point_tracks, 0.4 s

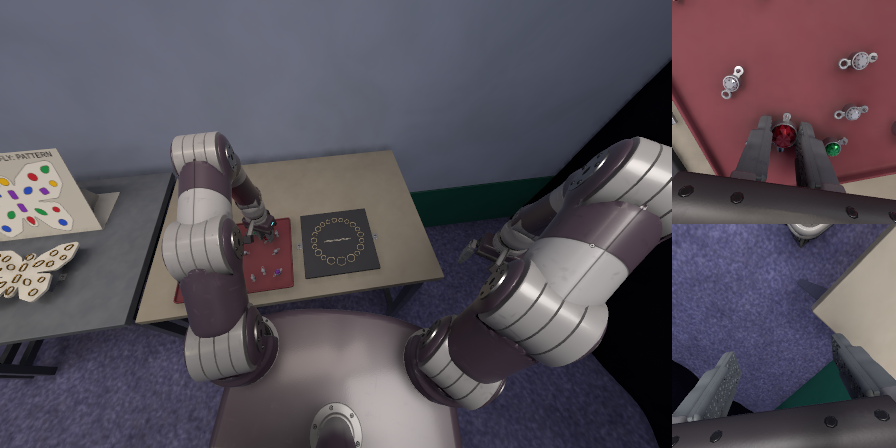R 417 122 698, 0 55 83, -87 -41 27, 94. L -254 48 887, 0 56 83, -96 -24 16, 27. Base. Camera 787, 0 -55 -83
0: (504.1, 245.3, 0.598)
1: (500.6, 274.4, 0.683)
2: (459.7, 256.4, 0.713)
10: (256.7, 217.2, 0.787)
11: (259.7, 234.4, 0.890)
12: (271.4, 237.7, 0.883)
base: (0.000, 0.000, 0.000)

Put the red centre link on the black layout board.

0: (504.1, 245.3, 0.598)
1: (500.5, 274.4, 0.683)
2: (459.7, 256.4, 0.713)
10: (256.3, 213.9, 0.770)
11: (259.8, 231.9, 0.873)
12: (270.9, 235.2, 0.866)
